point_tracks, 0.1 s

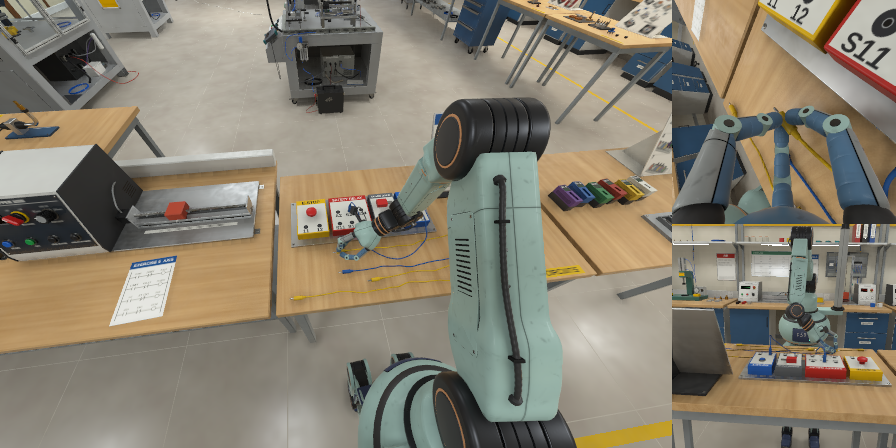R 18 90 759, -72 51 47, 67 32 67, 8, tips 0 -11 142, 12 3 143, -12 3 143. Base. Camera 715, 0 -58 -81
0: (368.5, 232.3, 0.703)
1: (337.7, 248.4, 0.750)
2: (343.1, 250.4, 0.768)
3: (0.000, -0.011, 0.142)
4: (0.012, 0.003, 0.143)
5: (-0.012, 0.003, 0.143)
base: (0.000, 0.000, 0.000)

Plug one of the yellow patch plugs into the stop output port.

0: (367.9, 229.8, 0.682)
1: (338.0, 245.8, 0.740)
2: (342.2, 247.4, 0.753)
3: (0.000, -0.010, 0.143)
4: (0.004, 0.002, 0.140)
5: (-0.004, 0.002, 0.140)
